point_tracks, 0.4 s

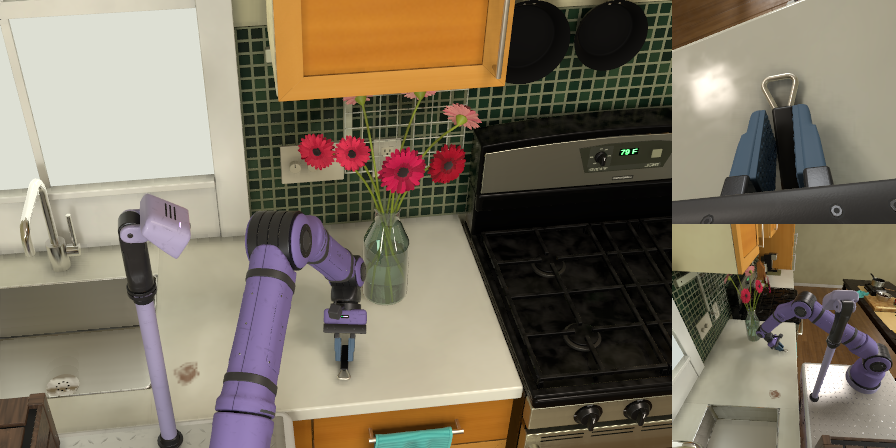R 19 295 2014, -3 99 -14, -100 -2 6, 17. Camera 1500, -1 -79 -62
0: (344.8, 301.1, 2.031)
1: (351.7, 355.1, 2.013)
2: (335.3, 354.6, 2.015)

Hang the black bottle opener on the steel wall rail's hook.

0: (342.6, 292.1, 1.999)
1: (334.7, 346.1, 1.990)
2: (326.0, 344.0, 1.994)
